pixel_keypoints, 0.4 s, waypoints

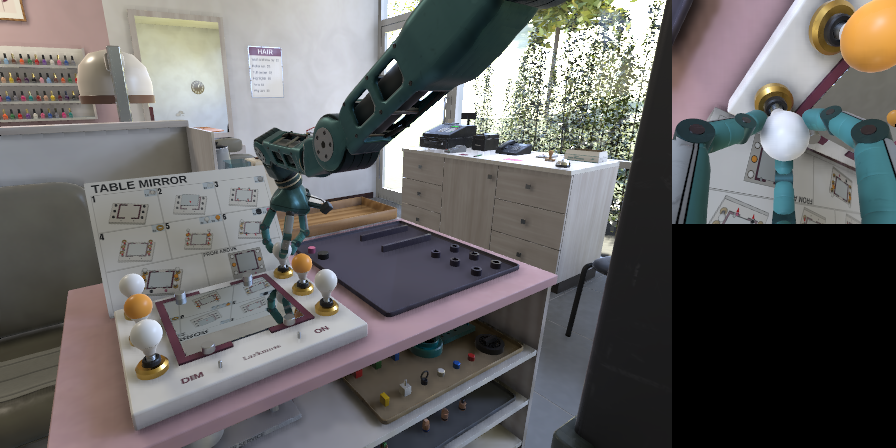R -127 61 909, -18 97 14, -74 -4 -68, 37, tips 0 -26 152, 24 14 152, -23 13 152. Base. Camera 427, -2 -95 -30

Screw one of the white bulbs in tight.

R456468470455541475438533523t500510496i483491493m517490492 B500500500
